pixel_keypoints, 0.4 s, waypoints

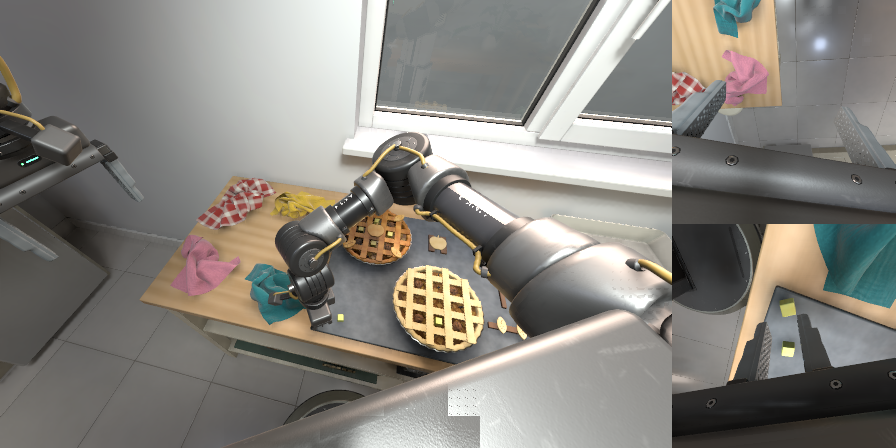R -49 238 657, 0 64 77, -35 -72 60, 28. L -337 -6 350, 0 64 77, -49 67 -56, 110. Base. Head -16 50. Camera 733, 0 -64 -77

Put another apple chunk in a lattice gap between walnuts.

R478613557483652550478627548 B500500500 E500499
